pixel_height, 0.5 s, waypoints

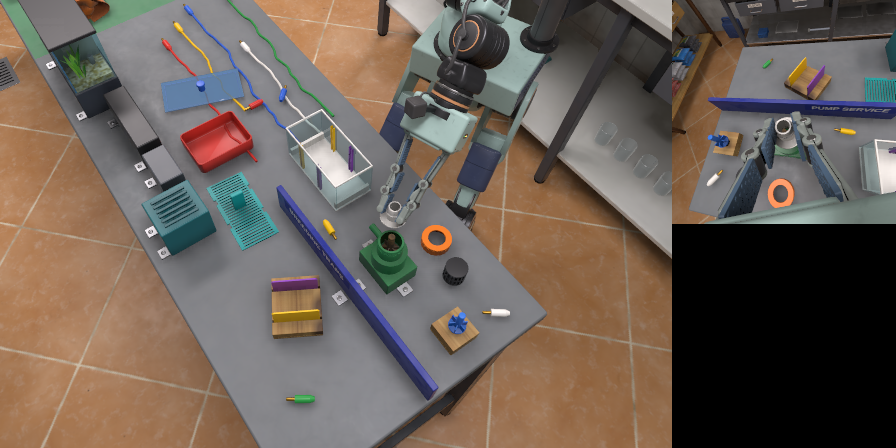R 92 771 483, -40 73 -55, -80 0 59, 24. Base. Camera 963, -1 86 50, 100 1 0

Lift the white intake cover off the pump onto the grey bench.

R396191097501540500490
